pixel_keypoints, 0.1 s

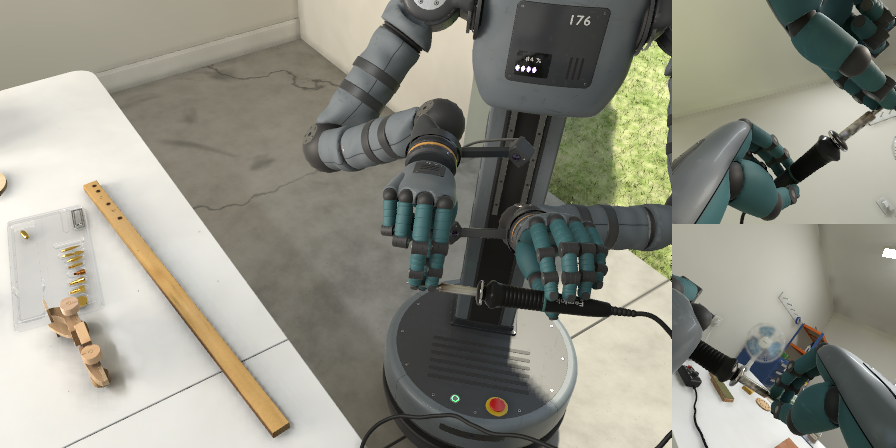R 94 57 733, -17 98 -9, -16 -12 -98, 0, tips 15 39 124, 24 54 125, 6 54 125, -9 41 58, -21 39 52. L 226 76 715, -3 73 -68, 3 68 73, 16, tips 14 -30 124, 21 -60 125, 4 -61 126, -13 -57 121, -28 -57 109. Camera 771, 0 -74 -67

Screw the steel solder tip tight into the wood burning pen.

R602417497586581494586581500t501507498i499497499m499496498r499501498l500501499 L696483500713615492717598508t502481494i499510496m500505498r501503499
